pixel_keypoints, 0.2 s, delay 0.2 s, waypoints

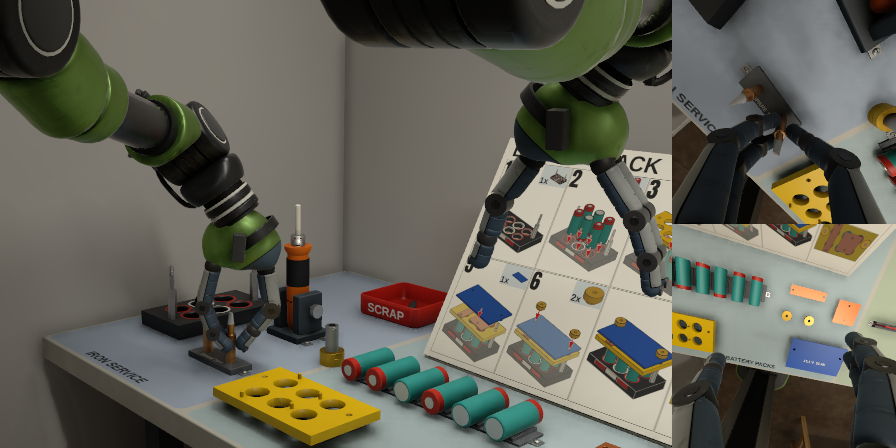R 192 32 745, 1 97 24, 87 11 -49, 126, tips 0 -75 146, 12 74 147, -12 74 147. L -120 134 1048, -10 98 19, 100 9 3, 3, tips 0 11 146, 12 -12 147, -12 -7 147. Base. Camera 1178, 1 -98 -20

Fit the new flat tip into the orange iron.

R731344500643540500814573500 L406494496407643496391640496t500495498i500503499m500500499 B500500500
